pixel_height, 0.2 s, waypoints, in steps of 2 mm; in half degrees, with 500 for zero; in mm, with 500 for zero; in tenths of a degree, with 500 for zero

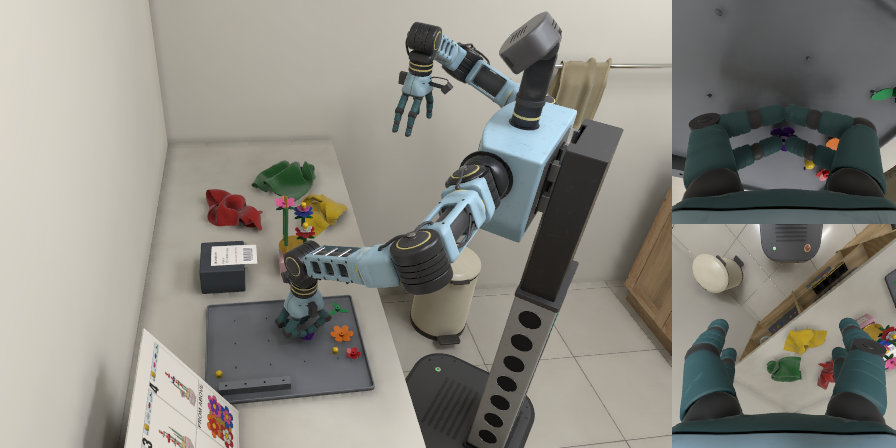R 242 666 1386, 0 100 0, -53 0 -85, 112, tips 19 -66 131, 19 66 131, -19 66 131, -19 -66 131. L -22 1000 928, 0 100 0, 84 0 54, 0, tips 19 7 108, 19 -6 108, -19 -9 108, -19 9 108. Base. Camera 1855, 3 59 81, 100 -6 0

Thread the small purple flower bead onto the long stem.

R412119595500500500500 L303311449500499500501t500498499i500504497m500505497r500496498 B500500500
